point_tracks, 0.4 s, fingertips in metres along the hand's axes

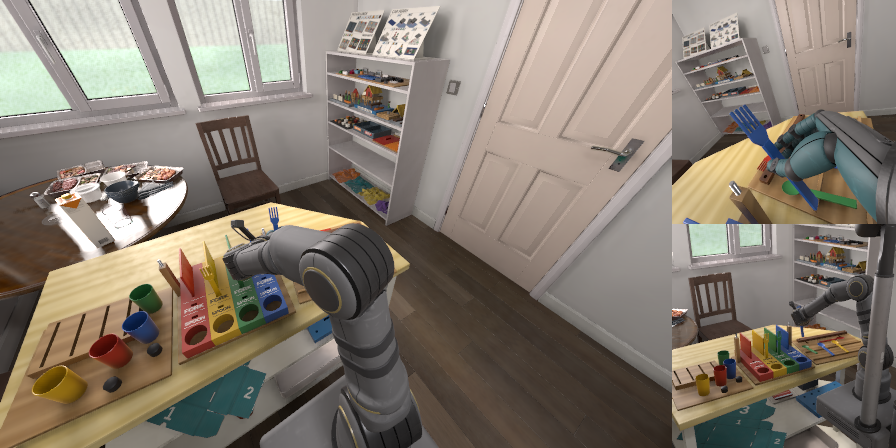R -177 24 715, -38 -9 92, 90 -26 35, 9, tips 13 28 105, 19 51 107, 3 50 106. Base. Head -33 39. Camera 661, 0 -77 -63
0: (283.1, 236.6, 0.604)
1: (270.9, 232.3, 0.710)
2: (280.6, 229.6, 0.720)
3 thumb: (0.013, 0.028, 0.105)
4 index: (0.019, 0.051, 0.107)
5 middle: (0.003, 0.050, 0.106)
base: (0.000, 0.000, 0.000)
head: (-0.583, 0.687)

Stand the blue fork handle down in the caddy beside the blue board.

0: (264.6, 253.7, 0.555)
1: (251.5, 233.0, 0.648)
2: (258.9, 230.8, 0.655)
3 thumb: (0.012, 0.036, 0.103)
4 index: (0.019, 0.048, 0.106)
5 middle: (0.003, 0.046, 0.104)
